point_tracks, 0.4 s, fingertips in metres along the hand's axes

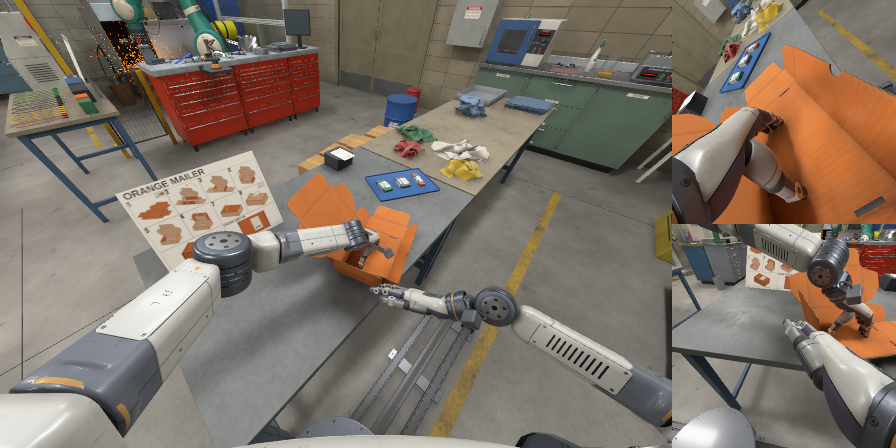R 147 251 555, -52 79 34, -60 -61 51, 28, tips 56 104 75, 26 143 97, 4 150 106, -18 147 95, -40 123 85. L 117 110 804, 1 69 72, -54 61 -58, 96, tips 15 10 122, 21 -106 124, 4 -107 125, -12 -107 122, -28 -103 103. Base. Head -2 45. Camera 1459, 0 -71 -70
0: (425.9, 291.1, 0.515)
1: (401.6, 332.6, 0.543)
2: (387.3, 316.3, 0.567)
3 thumb: (0.056, 0.104, 0.075)
4 index: (0.026, 0.143, 0.097)
5 middle: (0.004, 0.150, 0.106)
6 ring: (-0.018, 0.147, 0.095)
7 little: (-0.040, 0.123, 0.085)
10: (371.1, 231.3, 0.718)
11: (359.9, 265.2, 0.771)
12: (374.8, 242.9, 0.838)
13 thumb: (0.015, 0.010, 0.122)
14 index: (0.021, -0.106, 0.124)
15 middle: (0.004, -0.107, 0.125)
16 ring: (-0.012, -0.107, 0.122)
17 little: (-0.028, -0.103, 0.103)
base: (0.000, 0.000, 0.000)
head: (-0.043, 0.782)

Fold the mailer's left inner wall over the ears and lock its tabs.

0: (444.8, 322.4, 0.489)
1: (419.1, 355.8, 0.542)
2: (404.1, 338.5, 0.562)
4 index: (0.027, 0.144, 0.096)
5 middle: (0.004, 0.153, 0.102)
6 ring: (-0.018, 0.146, 0.097)
10: (371.1, 233.1, 0.722)
11: (360.1, 266.9, 0.774)
12: (374.8, 244.7, 0.842)
13 thumb: (0.018, 0.009, 0.122)
15 middle: (0.005, -0.104, 0.126)
17 little: (-0.028, -0.104, 0.102)
